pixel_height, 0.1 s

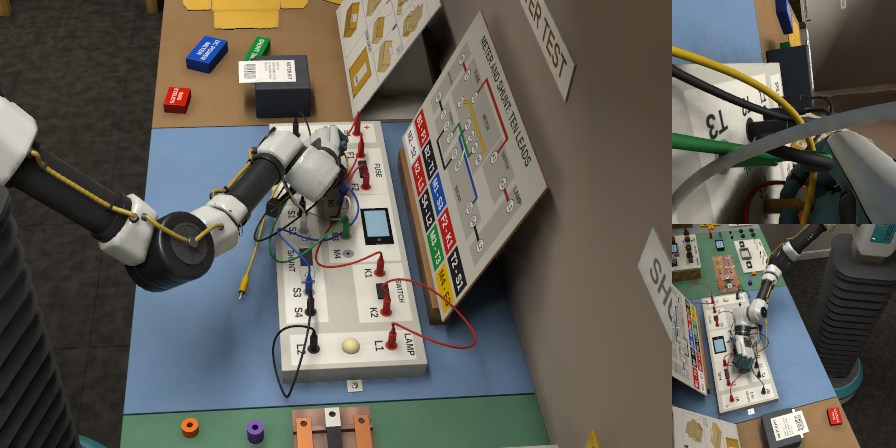R 45 1085 1280, 55 71 44, -44 -20 87, 0, tips 13 38 104, 18 59 110, 7 45 64, -10 43 57, -22 41 51. Base. Camera 1131, 2 69 72, 100 -3 0

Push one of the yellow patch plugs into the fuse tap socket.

R337166047500500500504t504492503i500505498m500498508r500498505l500498505 B500500500
